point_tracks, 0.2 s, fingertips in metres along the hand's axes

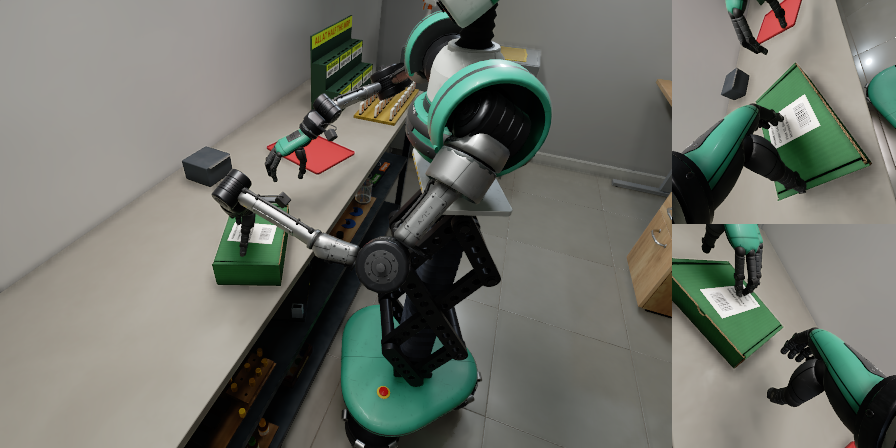R -140 -140 1125, -12 77 63, -94 11 -32, 60, tips 15 10 125, 21 84 126, 4 84 125, -12 85 121, -27 87 110. L -222 31 961, -14 81 57, 5 58 -81, 96, tips 15 12 123, 21 -105 125, 5 -105 126, -13 -107 122, -28 -104 102. Base. Camera 1594, 3 -77 -63
0: (288.6, 137.1, 1.050)
1: (300.1, 173.8, 1.138)
2: (273.2, 175.8, 1.113)
3 thumb: (0.015, 0.010, 0.125)
4 index: (0.021, 0.084, 0.126)
5 middle: (0.004, 0.084, 0.125)
6 ring: (-0.012, 0.085, 0.121)
7 little: (-0.027, 0.087, 0.110)
10: (245.7, 194.0, 0.893)
11: (242.1, 250.2, 0.914)
12: (248.4, 221.9, 1.008)
13 thumb: (0.015, 0.012, 0.123)
14 index: (0.021, -0.105, 0.125)
15 middle: (0.005, -0.105, 0.126)
16 ring: (-0.013, -0.107, 0.122)
17 little: (-0.028, -0.104, 0.102)
base: (0.000, 0.000, 0.000)

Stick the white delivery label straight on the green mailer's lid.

0: (289.4, 133.0, 1.066)
1: (300.8, 169.4, 1.153)
2: (274.4, 171.6, 1.127)
6 ring: (-0.012, 0.084, 0.122)
10: (255.2, 196.1, 0.896)
11: (251.5, 252.1, 0.917)
12: (257.0, 223.7, 1.012)
14 index: (0.022, -0.107, 0.124)
15 middle: (0.004, -0.106, 0.125)
17 little: (-0.028, -0.104, 0.103)
